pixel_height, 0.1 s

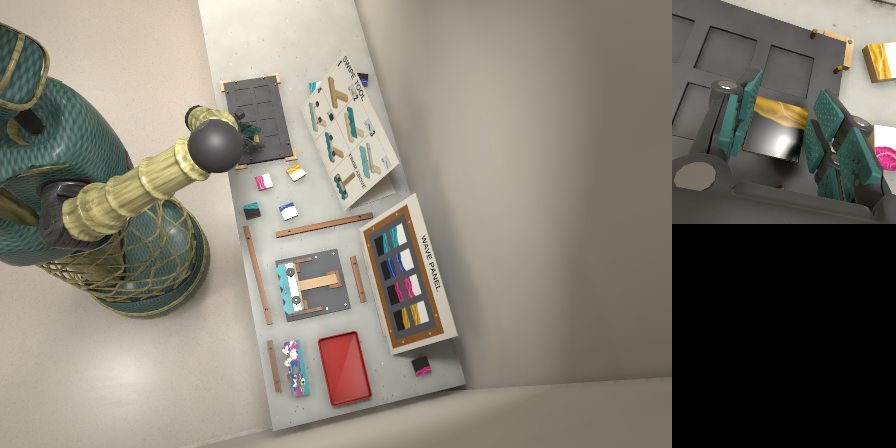R -168 1544 833, 64 76 15, 22 1 -98, 49. Base. Camera 1601, 7 94 33, 100 -7 0

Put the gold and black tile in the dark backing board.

R253139053500500500491 B500500500
